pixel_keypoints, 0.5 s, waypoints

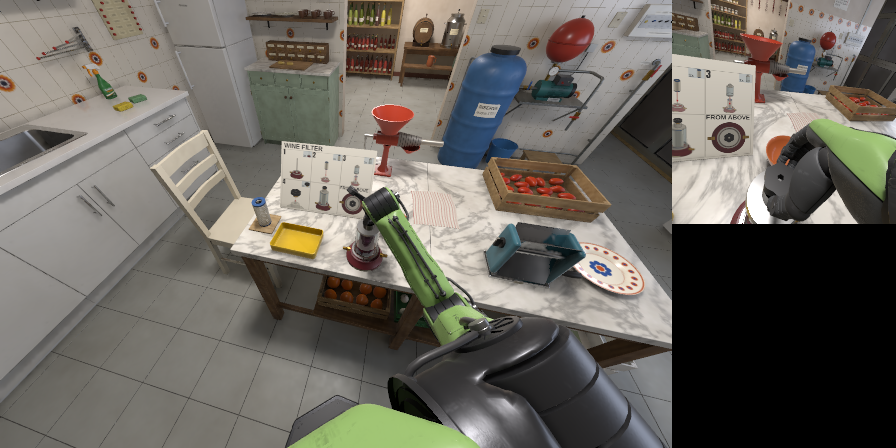R 115 -20 761, -25 46 85, 68 -54 50, 38, tips 15 20 124, 24 73 125, 6 72 126, -10 40 66. Base. Camera 1566, 0 -68 -73

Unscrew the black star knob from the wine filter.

R530447524533495503532483500t502519496i499489498m500492497r500500495 B500500500
